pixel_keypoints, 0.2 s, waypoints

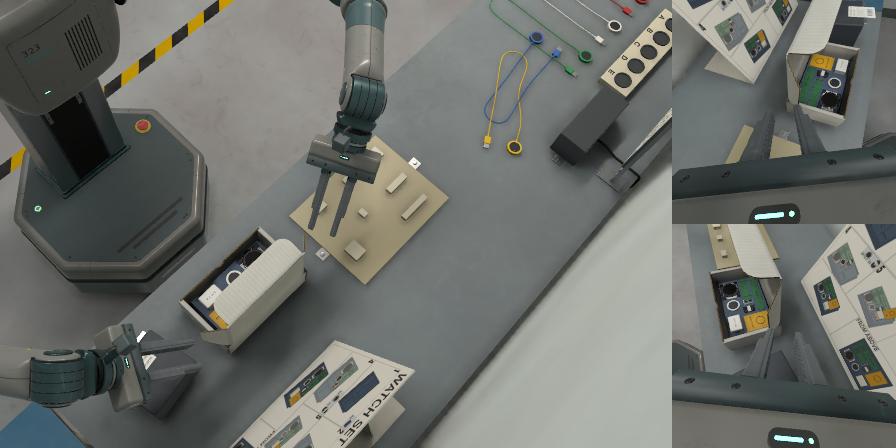R -258 233 1239, 57 3 82, 36 89 -28, 32. L -24 3 1351, -28 87 41, -95 -30 0, 32. Base. Camera 1395, 8 -37 -93

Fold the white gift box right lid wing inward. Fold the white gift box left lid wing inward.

R311734494353686497368723499 L519432497481501499504520496 B500500500
